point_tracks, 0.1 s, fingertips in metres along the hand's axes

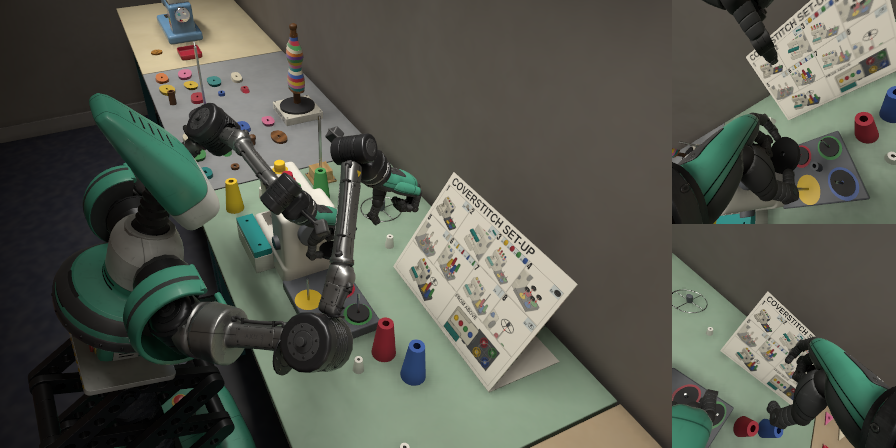R 116 -19 1102, 1 77 63, 87 -33 38, 43, tips 15 7 119, 15 86 119, 7 43 74, -10 40 66, -21 39 60. L -10 61 1176, 0 77 63, -79 39 -47, 30, tips 15 -16 108, 16 -78 108, 6 -46 62, -10 -43 55, -22 -42 50. Base. Camera 1008, 0 -77 -63
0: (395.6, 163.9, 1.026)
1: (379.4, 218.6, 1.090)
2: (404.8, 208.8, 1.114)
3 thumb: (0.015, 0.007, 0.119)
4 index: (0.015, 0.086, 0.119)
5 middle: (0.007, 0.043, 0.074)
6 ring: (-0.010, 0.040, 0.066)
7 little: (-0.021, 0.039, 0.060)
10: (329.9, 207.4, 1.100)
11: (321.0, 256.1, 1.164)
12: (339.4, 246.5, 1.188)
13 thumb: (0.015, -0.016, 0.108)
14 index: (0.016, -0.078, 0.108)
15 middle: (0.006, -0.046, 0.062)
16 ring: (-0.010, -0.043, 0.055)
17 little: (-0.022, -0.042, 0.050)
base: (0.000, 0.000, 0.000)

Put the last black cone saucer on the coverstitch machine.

0: (396.0, 164.1, 1.026)
1: (379.7, 218.9, 1.090)
2: (405.3, 208.9, 1.114)
3 thumb: (0.016, 0.007, 0.119)
5 middle: (0.007, 0.044, 0.073)
7 little: (-0.021, 0.039, 0.059)
10: (330.3, 207.6, 1.101)
11: (324.2, 254.8, 1.168)
12: (337.1, 248.1, 1.185)
13 thumb: (0.016, -0.027, 0.106)
14 index: (0.018, -0.066, 0.105)
16 ring: (-0.011, -0.044, 0.055)
base: (-0.027, -0.038, 0.119)
